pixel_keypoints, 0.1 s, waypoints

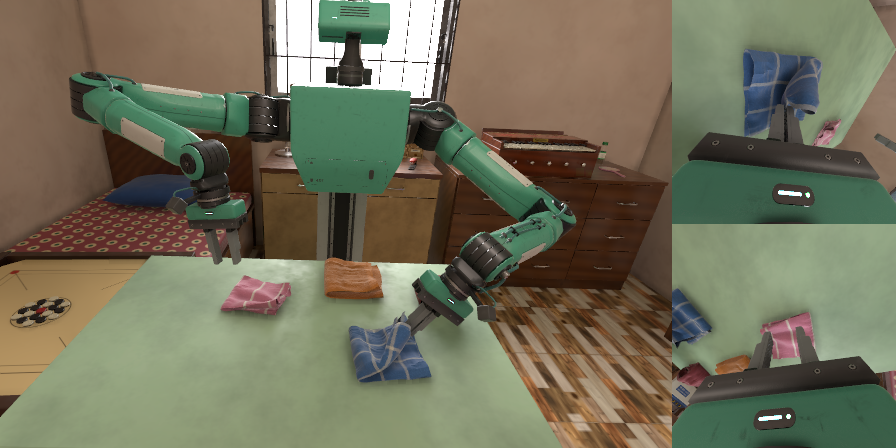R -231 72 774, 11 94 31, -96 2 28, 35. L 145 212 730, -64 72 25, -76 -57 -31, 2. Base. Camera 1320, 4 -91 -40

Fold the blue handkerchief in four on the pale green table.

R379468500 L614595498568653501574659498 B500501500
